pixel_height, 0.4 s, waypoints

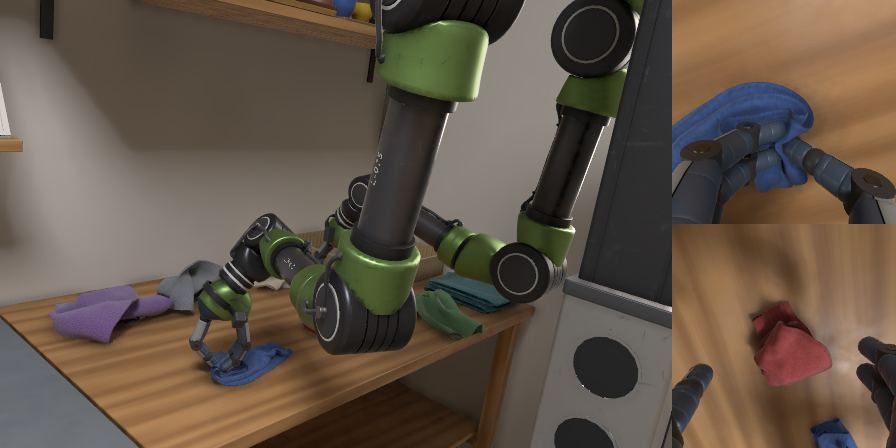R 56 434 1243, 0 100 0, 64 0 -77, 116, tips 0 -67 145, 12 67 147, -12 67 147. L -139 507 971, -1 100 1, -93 0 -38, 0, tips 0 8 142, 12 -8 144, -12 -9 144. Base. Camera 533, 3 23 97, 99 -13 0

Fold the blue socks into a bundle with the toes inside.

R334284099500500500499t500501500i500500500m500500500 L230345053505487505500t500484492i500515493m500515494 B500500500
